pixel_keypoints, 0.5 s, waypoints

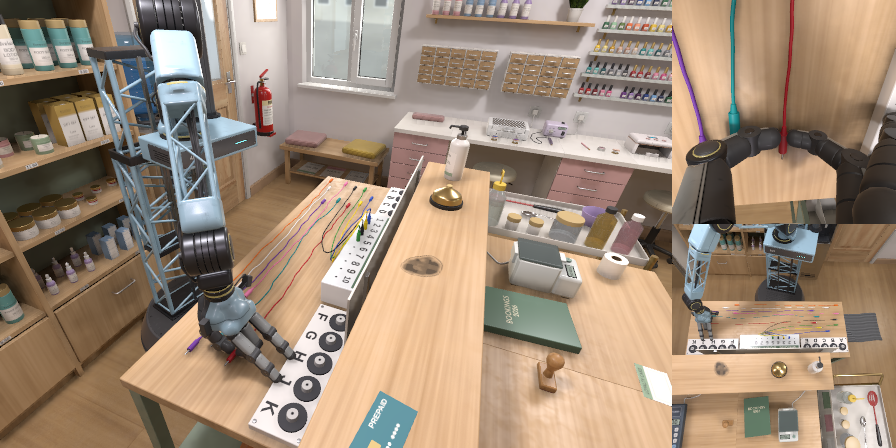R -226 290 803, 4 86 50, 92 16 -35, 6, tips 0 -16 157, 30 124 157, 0 13 159, -30 125 157. Camera 682, 4 -85 -52

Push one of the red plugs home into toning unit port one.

R389630499396688497403691500t500504499i500490508m500494498r500492507
